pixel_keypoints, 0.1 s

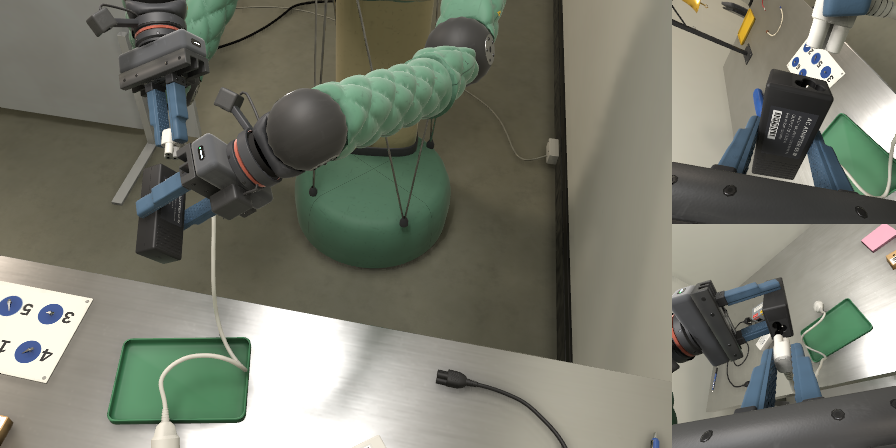R -210 -113 816, 15 98 -15, -88 20 43, 17. L -205 -12 767, -83 44 34, 49 32 81, 48. Camera 855, 1 -65 -76

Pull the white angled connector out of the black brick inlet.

R321236498337364502325370493 L412416500350497495316473506
